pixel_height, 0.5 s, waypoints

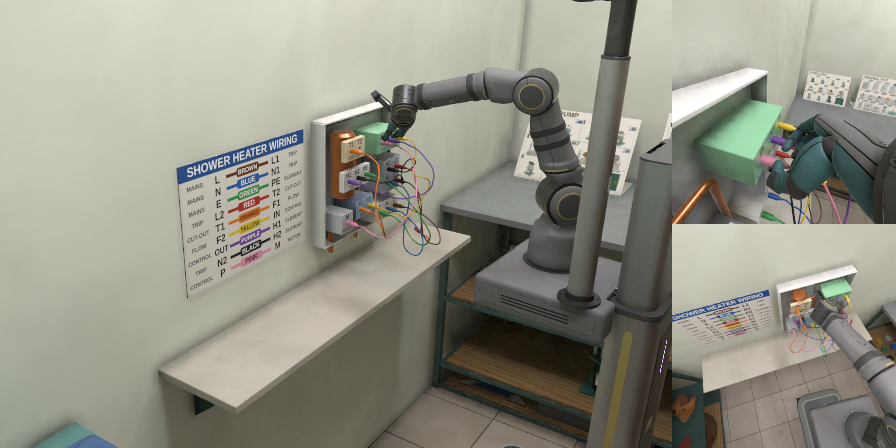R 147 466 1817, -46 79 41, 66 0 75, 7, tips 14 25 91, 15 54 92, 5 36 62. Base. Camera 835, 0 37 93, 100 -1 0

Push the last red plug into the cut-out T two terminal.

R398124404512483475504t500496500i499502499m500500501 B500500500
